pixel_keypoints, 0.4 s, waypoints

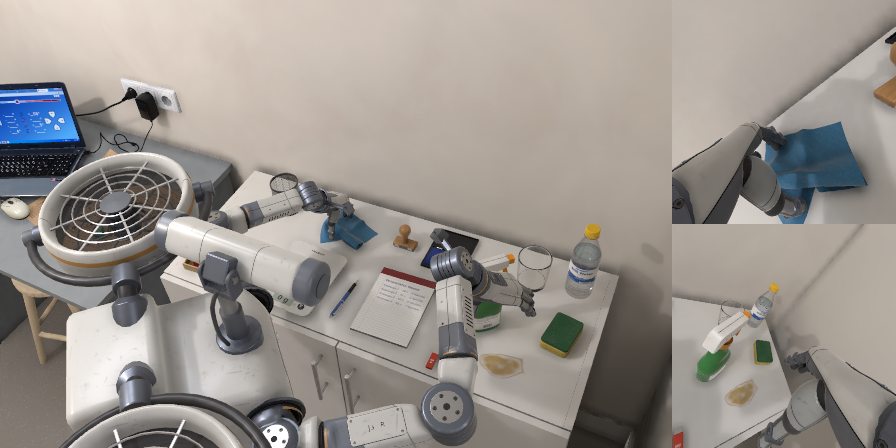R 318 174 1308, 10 71 70, 95 -27 14, 96, tips 15 -12 123, 21 106 124, 4 106 125, -13 107 122, -28 104 102. L 11 2 1836, 9 70 71, -46 66 -60, 79, tips 15 1 124, 24 -94 126, 6 -94 125, -10 -40 66, -21 -39 59. Camera 1303, -10 -71 -70

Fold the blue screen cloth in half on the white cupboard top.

R661569500 L502454501495519500515482502t501505500i500496499m500491500r500500500l500500500
